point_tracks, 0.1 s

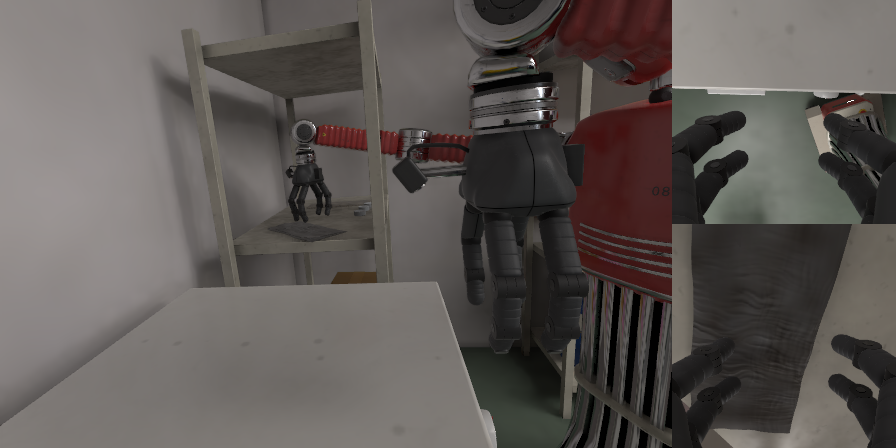R -72 -31 1034, 9 97 21, 64 -22 73, 76, tips 18 -46 147, 18 46 147, -18 46 147, -18 -46 147. L 148 73 294, 10 97 21, 15 -23 96, 61, tips 18 39 147, 18 -38 147, -18 -38 147, -18 38 147. Camera 1130, -9 -97 -21
0: (306.6, 172.5, 1.008)
1: (299.5, 216.0, 0.998)
2: (321.9, 209.6, 1.069)
3: (0.018, -0.046, 0.147)
4: (0.018, 0.046, 0.147)
5: (-0.018, 0.046, 0.147)
6: (-0.018, -0.046, 0.147)
10: (509.7, 167.4, 0.269)
11: (494.3, 289.3, 0.333)
12: (526.3, 334.4, 0.255)
13: (0.018, 0.039, 0.147)
14: (0.018, -0.038, 0.147)
15: (-0.018, -0.038, 0.147)
16: (-0.018, 0.038, 0.147)

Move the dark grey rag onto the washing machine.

0: (305.6, 172.9, 1.006)
1: (297.7, 216.7, 0.995)
2: (321.7, 209.9, 1.068)
3: (0.018, -0.049, 0.147)
4: (0.018, 0.048, 0.147)
5: (-0.018, 0.048, 0.147)
6: (-0.018, -0.048, 0.147)
10: (509.7, 167.5, 0.269)
11: (494.2, 289.3, 0.334)
12: (526.3, 334.5, 0.255)
14: (0.018, -0.039, 0.147)
15: (-0.018, -0.039, 0.147)
16: (-0.018, 0.039, 0.147)
